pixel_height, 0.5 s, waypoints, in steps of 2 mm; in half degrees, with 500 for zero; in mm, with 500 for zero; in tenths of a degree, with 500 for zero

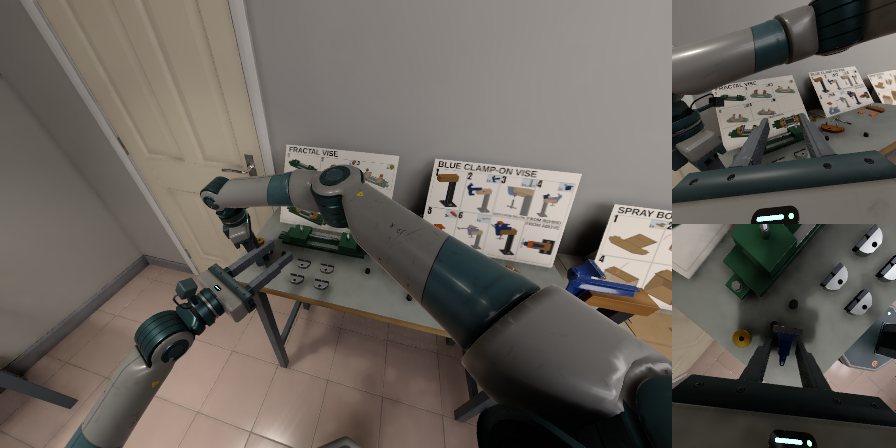R -254 568 513, 17 98 6, 34 0 -94, 44. L -140 408 383, 61 0 79, 79 0 -61, 55. Base. Camera 1484, 0 64 77, 100 0 0

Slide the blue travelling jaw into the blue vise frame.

R258254463500500500456 L277251538500500500500 B500500500
